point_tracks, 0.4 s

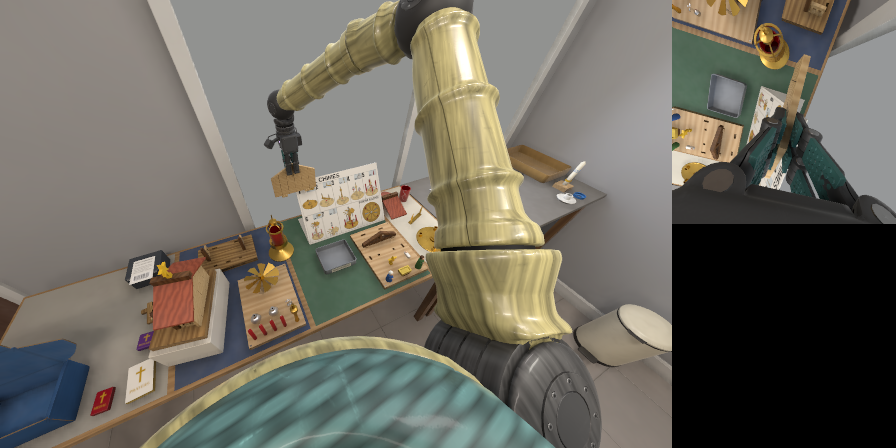R -172 -215 875, 1 70 72, -42 -65 64, 7. Base. Camera 824, 0 -70 -72
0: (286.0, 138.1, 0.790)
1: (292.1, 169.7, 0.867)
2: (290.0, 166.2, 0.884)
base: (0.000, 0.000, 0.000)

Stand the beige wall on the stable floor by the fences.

0: (251.8, 142.8, 0.774)
1: (260.7, 173.9, 0.854)
2: (259.6, 171.3, 0.867)
